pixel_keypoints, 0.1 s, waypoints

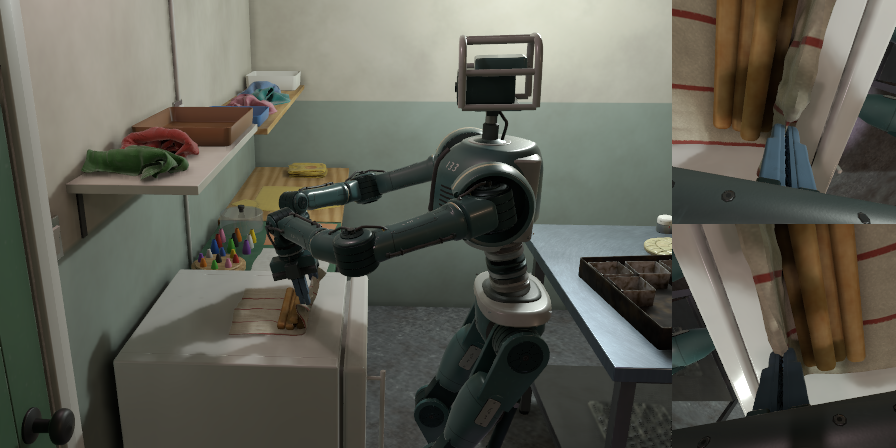R -62 138 1788, 24 93 28, -97 21 14, 2. L -77 188 1636, 25 92 30, 97 -21 -15, 2. Base. Camera 773, 0 -95 -32

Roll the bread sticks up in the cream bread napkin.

R455515502472574502468575501 L445548503466610501456615502 B500500500
